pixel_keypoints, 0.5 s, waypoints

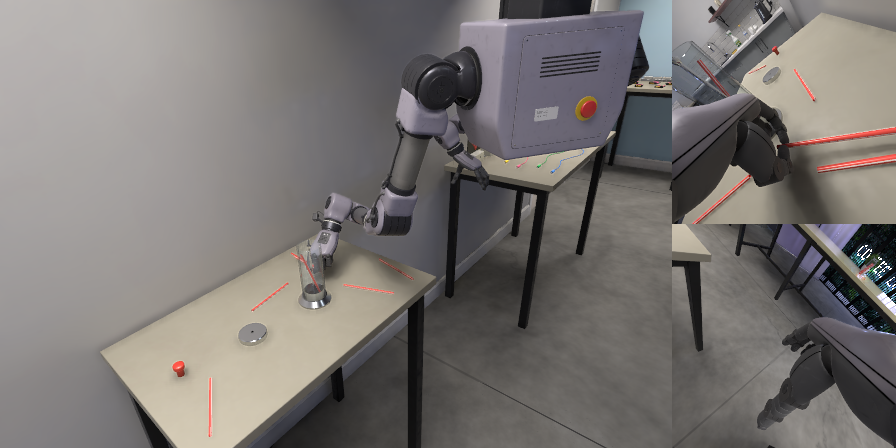R 517 -159 1641, 5 87 50, 93 15 -35, 96, tips 15 -12 123, 26 105 124, 5 106 125, -16 106 122, -40 102 103. L -54 156 1356, 3 93 37, 50 -34 80, 0, tips 16 -37 108, 21 -53 109, 5 -44 66, -12 -41 59, -28 -39 54. Base. Camera 763, -8 -89 -45

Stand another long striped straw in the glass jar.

L484496498483551482477552478t501497499i500503499m500500500r500500500l500501501 B500500500
